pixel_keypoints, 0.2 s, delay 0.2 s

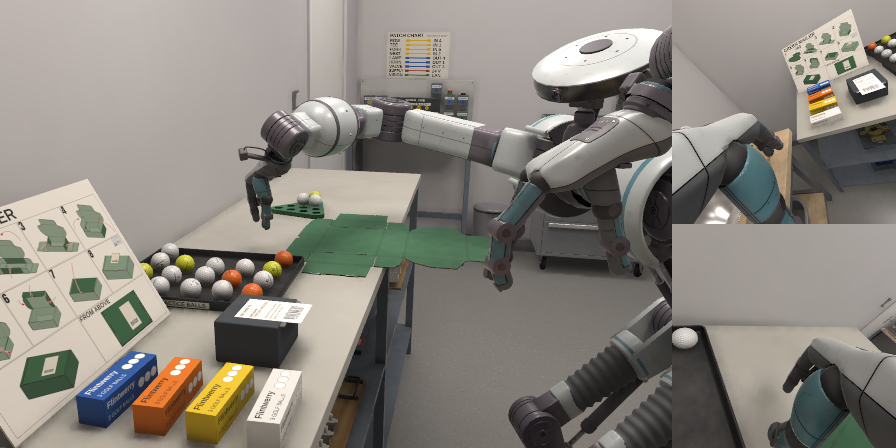R -187 -14 1473, -1 96 28, -45 -26 86, 30, tips 21 24 153, 22 93 155, 8 54 92. L 241 43 637, -1 96 27, 98 -4 17, 119, tips 21 14 152, 30 -130 154, 6 -130 154. Base. Camera 494, 1 -96 -28

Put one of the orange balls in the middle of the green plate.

R410438428417519426407508432t500500500i500500500m500500499 L734393500779553500661563500 B500500500
